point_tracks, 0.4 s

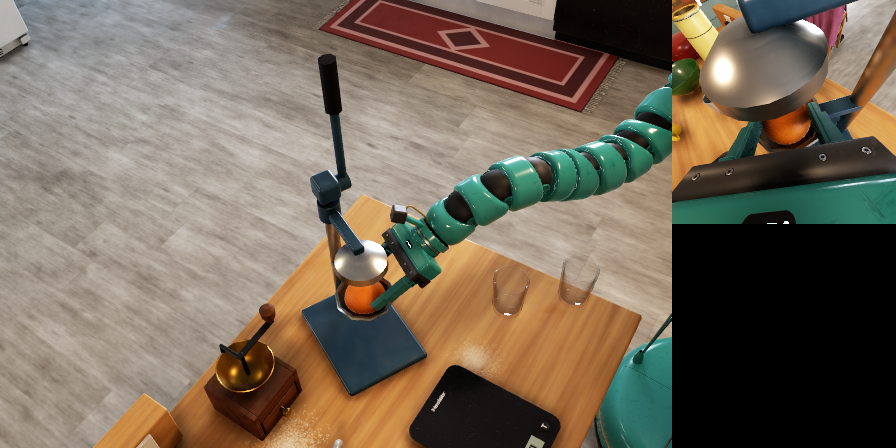R 60 111 1169, -73 64 24, -37 -67 64, 64. Camera 1142, -9 -66 -75
0: (421.0, 243.3, 1.140)
1: (378.9, 304.5, 1.142)
2: (359.4, 269.2, 1.196)

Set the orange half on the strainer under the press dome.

0: (421.0, 243.3, 1.140)
1: (381.5, 309.2, 1.135)
2: (356.9, 264.8, 1.204)
